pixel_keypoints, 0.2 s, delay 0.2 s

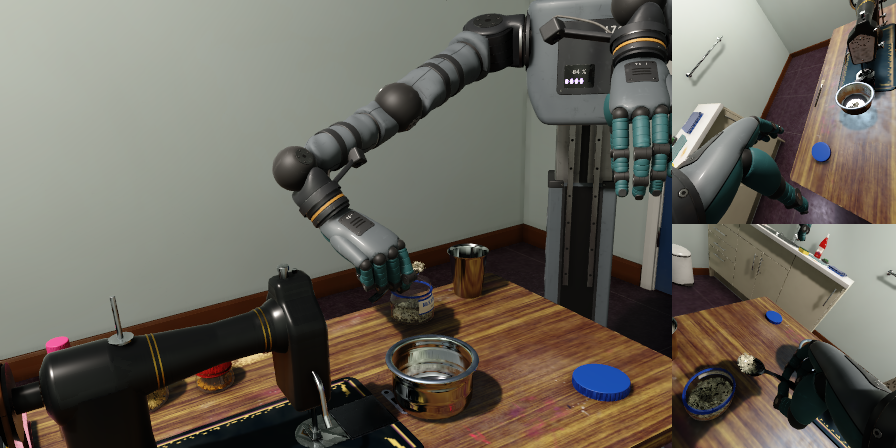R 78 98 854, 27 88 39, 70 10 -71, 0, tips 18 37 105, 19 54 107, 6 45 63, -10 43 56, -22 42 51. L 348 -61 735, 7 95 31, 31 -32 89, 96, tips 15 12 123, 21 -106 124, 4 -106 125, -13 -107 122, -28 -104 102. Camera 450, -7 -95 -31

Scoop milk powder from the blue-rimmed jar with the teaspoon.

R522502468542617463550624458t502515492i503486491m500500500r500499500l501500501 L791273500779408500789443500
